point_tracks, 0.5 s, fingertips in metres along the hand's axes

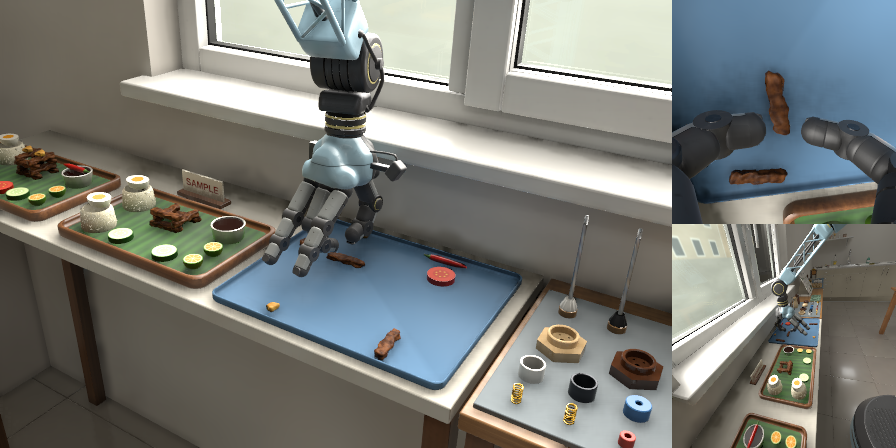R 9 32 1042, -2 93 37, -65 27 -71, 26, tips 0 -26 158, 30 124 157, 0 23 160, -30 123 158. Camera 1336, 2 -89 -45
0: (343.1, 168.7, 0.998)
1: (350.5, 239.2, 1.059)
2: (331.3, 247.9, 1.026)
3 thumb: (0.000, -0.026, 0.158)
4 index: (0.030, 0.124, 0.157)
5 middle: (0.000, 0.023, 0.160)
6 ring: (-0.030, 0.123, 0.158)

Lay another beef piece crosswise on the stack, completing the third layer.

0: (336.5, 170.1, 1.004)
1: (350.9, 240.5, 1.060)
2: (335.0, 250.8, 1.024)
5 middle: (0.000, 0.024, 0.160)
6 ring: (-0.030, 0.124, 0.157)
